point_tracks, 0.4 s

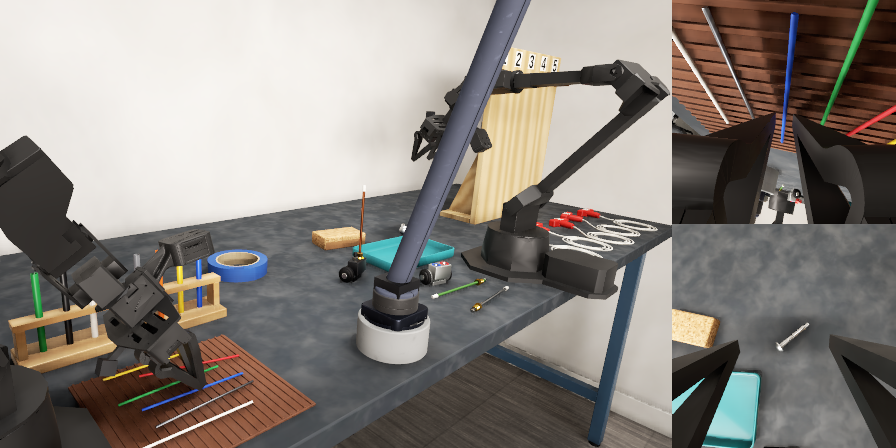R 213 -162 1160, -44 69 57, 68 -15 71, 66. L -158 173 543, 48 74 46, -64 -6 77, 13. Camera 1140, 5 -96 -26
0: (451.7, 115.3, 1.092)
1: (412.8, 156.9, 1.129)
2: (432.4, 155.2, 1.191)
10: (122.2, 305.4, 0.487)
11: (189.4, 371.2, 0.555)
12: (201.4, 380.0, 0.530)

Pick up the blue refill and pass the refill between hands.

0: (451.6, 115.4, 1.092)
1: (412.8, 157.0, 1.129)
2: (432.4, 155.2, 1.191)
10: (123.0, 307.2, 0.488)
11: (189.7, 372.8, 0.556)
12: (201.8, 381.5, 0.531)
